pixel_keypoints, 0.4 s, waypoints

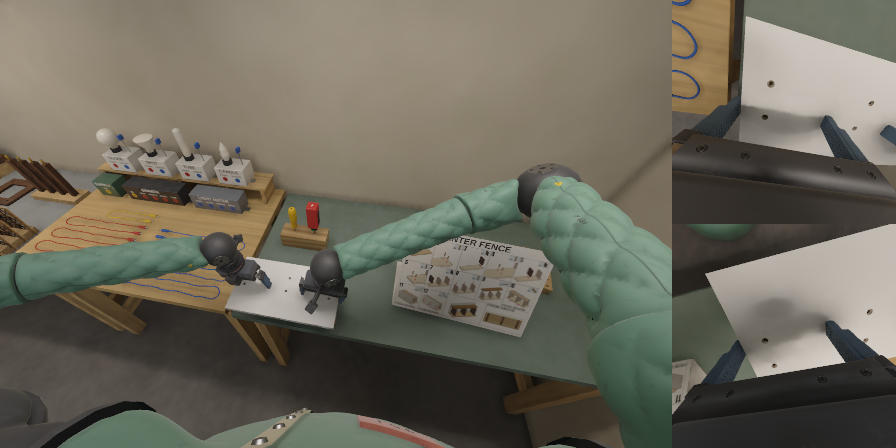R -44 223 790, -12 56 82, -98 -22 1, 110. L -274 190 818, 15 60 79, 97 6 -22, 110. Base. Camera 861, 0 -68 -74

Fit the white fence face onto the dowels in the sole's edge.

R489583501504611503465597498 L397560501432588498401583501 B500500500
